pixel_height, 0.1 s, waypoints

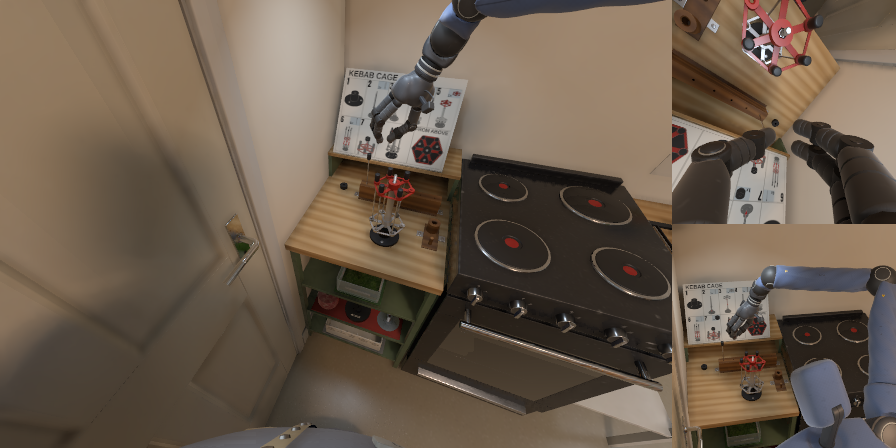R 144 350 705, -37 92 14, -90 -33 -27, 20, tips 0 -22 177, 15 21 178, -15 21 178. Base. Camera 655, 0 71 70, 100 0 0

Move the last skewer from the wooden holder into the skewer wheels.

R381128304502518500501t500500500i500500500m500500500 B500500501
